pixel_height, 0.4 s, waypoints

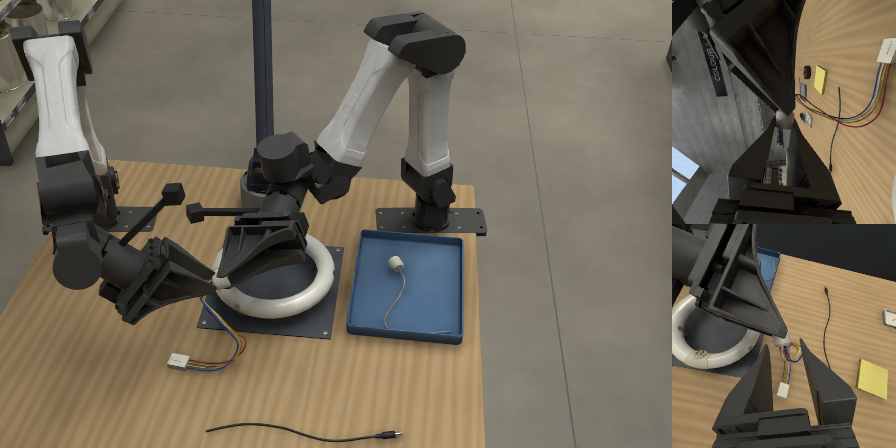R -172 775 783, 77 64 -3, 19 -27 -94, 40. L -147 780 794, -22 10 -97, 26 96 4, 21. Camera 933, 1 65 76, 100 -1 0

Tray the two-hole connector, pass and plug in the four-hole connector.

R214279158 L225276153500500500490
